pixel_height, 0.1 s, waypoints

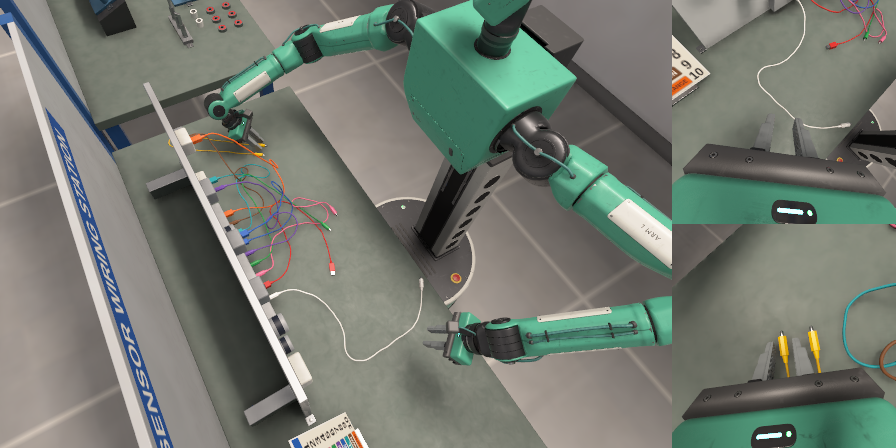R -243 1201 985, 58 81 -6, -11 0 -99, 25. L 272 1033 246, -54 81 21, 37 0 93, 27. Base. Camera 1216, 3 88 48, 100 -3 0

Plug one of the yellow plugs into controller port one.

R258143015500500500475 L430336183 B500500500
